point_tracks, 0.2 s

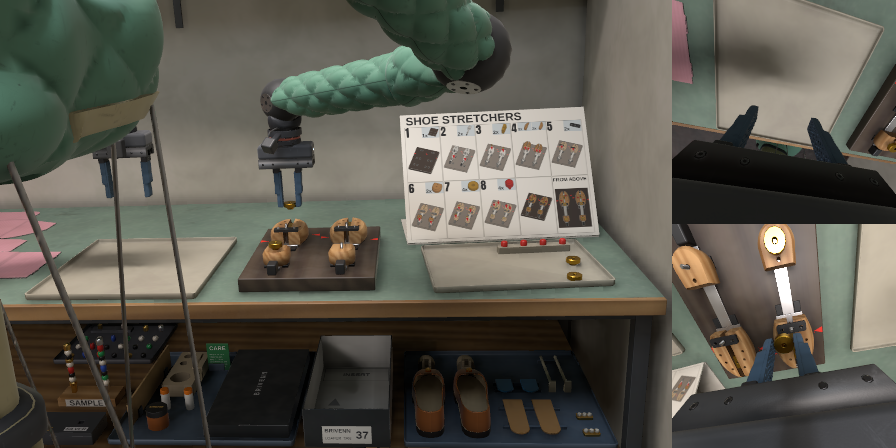R -97 -49 1484, 5 96 29, -100 3 8, 27. L -424 -67 1456, 5 96 29, 99 -2 -10, 70. Base. Camera 507, -5 -96 -29
0: (284.6, 142.8, 1.449)
1: (299.9, 199.3, 1.482)
2: (277.7, 200.0, 1.486)
10: (119.9, 132.0, 1.422)
11: (149.3, 189.5, 1.451)
12: (106.9, 190.8, 1.460)
base: (0.000, 0.000, 0.000)

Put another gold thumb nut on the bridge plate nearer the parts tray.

0: (278.7, 142.5, 1.454)
1: (287.9, 198.9, 1.489)
2: (278.3, 199.4, 1.489)
10: (120.1, 131.9, 1.421)
11: (149.4, 189.5, 1.451)
12: (107.0, 190.6, 1.460)
base: (0.000, 0.000, 0.001)
